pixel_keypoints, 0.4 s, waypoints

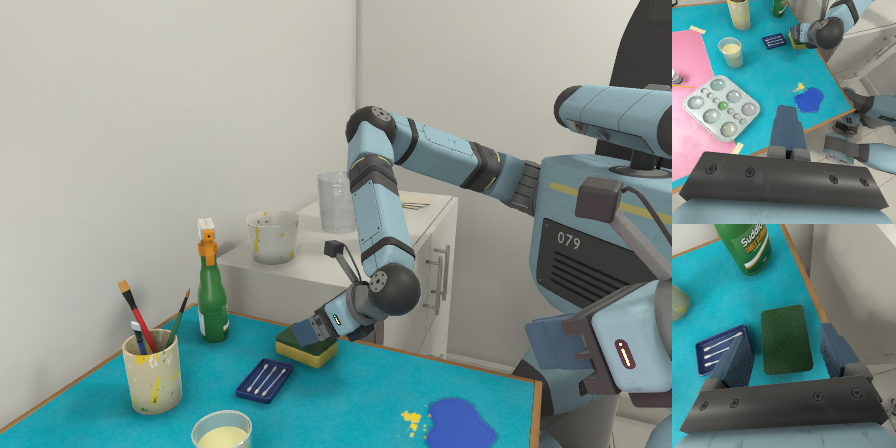R -31 168 845, -68 40 61, 55 -26 79, 79. L 176 98 409, -51 29 81, 80 -19 57, 0. Camera 491, 0 -95 -31

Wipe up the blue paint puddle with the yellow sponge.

R521639529455687528488650525 L866648500
